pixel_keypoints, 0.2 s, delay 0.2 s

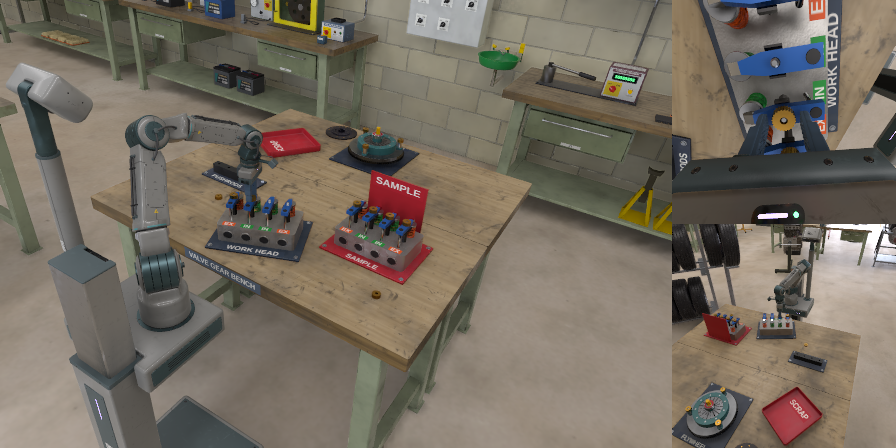R -303 -103 1789, -7 84 54, -21 52 -83, 39. Base. Camera 2050, 6 -83 -55

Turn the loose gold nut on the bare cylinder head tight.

R414411500412451497419462503 B500500500
